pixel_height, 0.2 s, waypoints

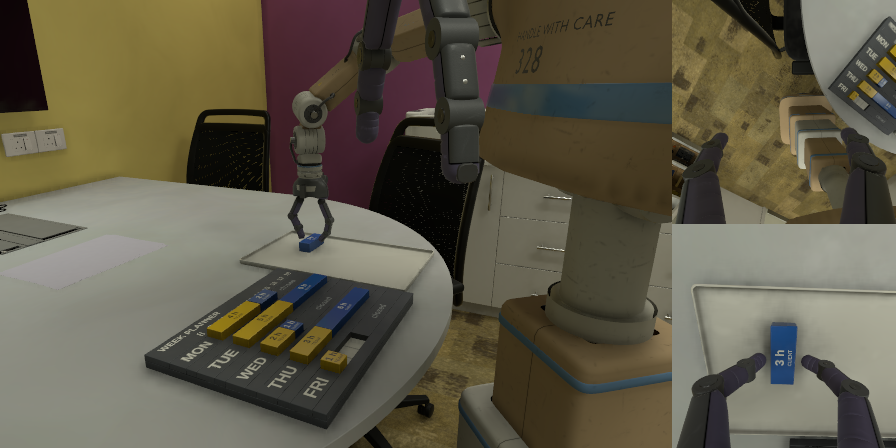R -66 361 1076, 0 100 0, 90 0 -44, 40, tips 0 -29 146, 0 28 146. L 39 29 273, 0 100 0, -21 0 98, 126, tips 0 75 146, 0 -74 147. Base. Camera 399, 0 30 96, 100 1 0

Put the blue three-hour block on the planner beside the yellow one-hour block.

R311237030500500500501t500500500i500500500 L401133369500500500500 B500500500
